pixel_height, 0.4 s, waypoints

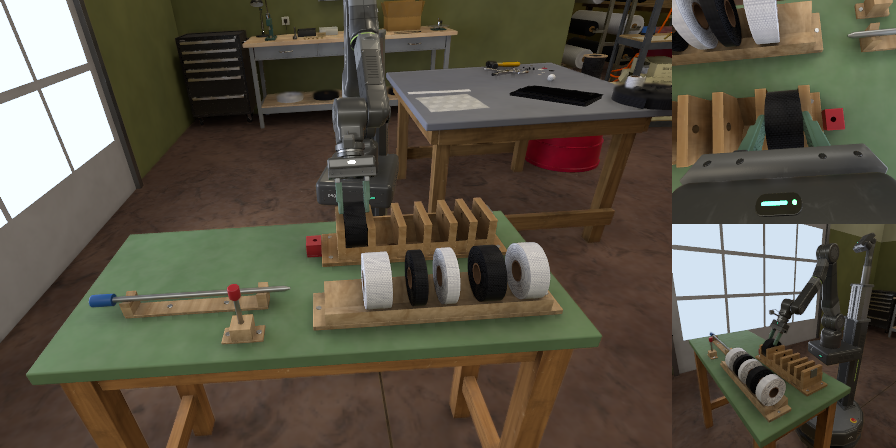R 19 462 844, 2 87 -50, -100 0 -5, 50. Base. Camera 580, -3 51 86, 100 5 0

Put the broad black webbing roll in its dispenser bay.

R353207119500500500515 B500500500
